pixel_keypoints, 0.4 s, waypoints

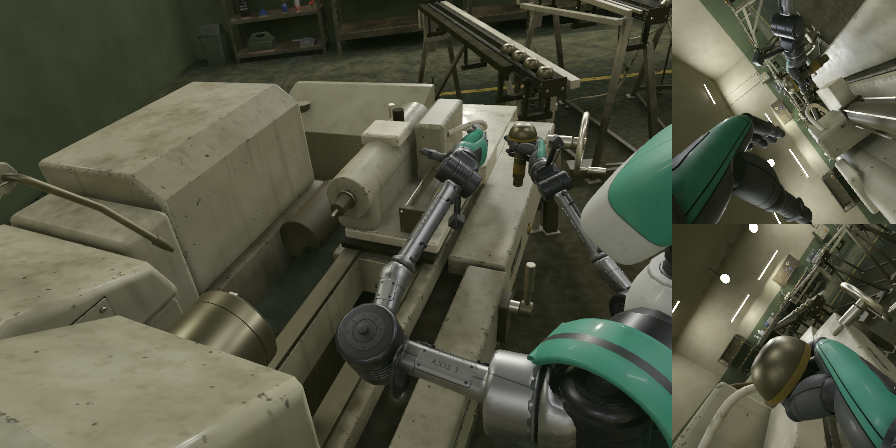R 466 -230 1331, -68 -41 61, 73 -46 50, 0, tips 20 48 120, 21 50 102, 6 34 94, -10 36 104, -21 40 97. L 242 -163 1051, -35 -37 86, -94 20 -29, 94, tips 15 8 124, 21 -101 126, 4 -101 125, -12 -102 122, -28 -101 104. Camera 778, -14 -82 -55

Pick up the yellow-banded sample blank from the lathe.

R704409457656397450659392452t503532478i499486493m500500500r500500498l502496497 L644408498587392497635380499t500500500i500500500m500501500r500500500l500500500
